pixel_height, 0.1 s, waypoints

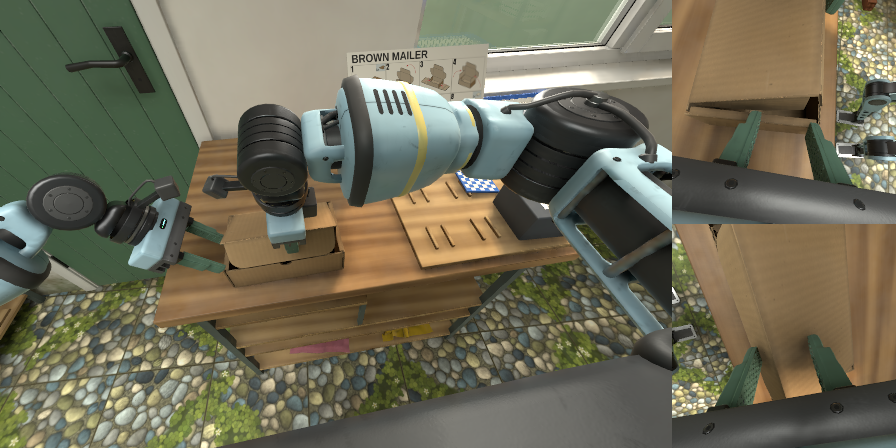R -80 365 283, -7 97 25, -18 -25 95, 50. L -214 403 265, 62 78 12, 11 7 -99, 48. Base. Head -10 50. Camera 476, 0 77 64, 100 0 0

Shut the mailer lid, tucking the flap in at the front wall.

R289229110499500500499 L220256059498500502499 B500500500 E501499
